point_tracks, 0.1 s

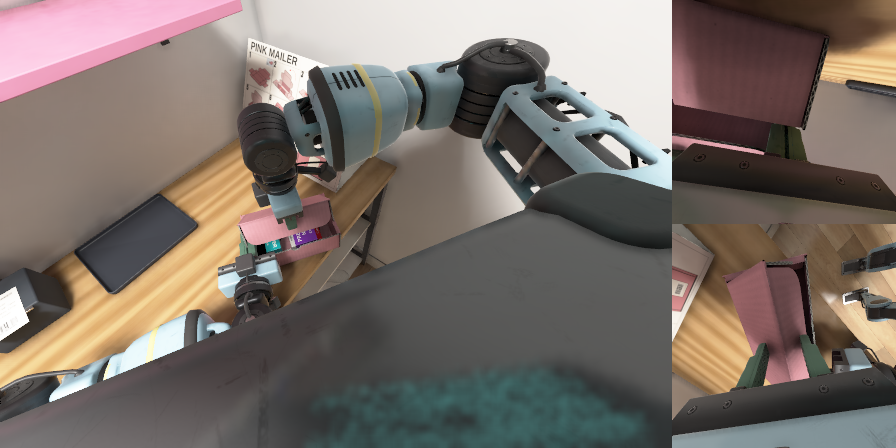R -102 -21 504, -5 43 90, 36 85 -39, 44. L -200 32 533, -32 -71 63, -95 26 -19, 2. Base. Camera 1354, 0 -54 -84
0: (277.4, 179.4, 0.396)
1: (283.0, 200.9, 0.517)
2: (291.5, 225.8, 0.492)
10: (251.5, 283.8, 0.458)
11: (241.1, 238.8, 0.531)
12: (251.1, 236.1, 0.535)
base: (0.000, 0.000, 0.000)

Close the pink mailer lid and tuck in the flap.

0: (279.8, 187.6, 0.397)
1: (282.8, 200.3, 0.519)
2: (291.5, 226.4, 0.502)
10: (251.5, 282.7, 0.457)
11: (237.7, 239.3, 0.530)
12: (253.9, 234.9, 0.537)
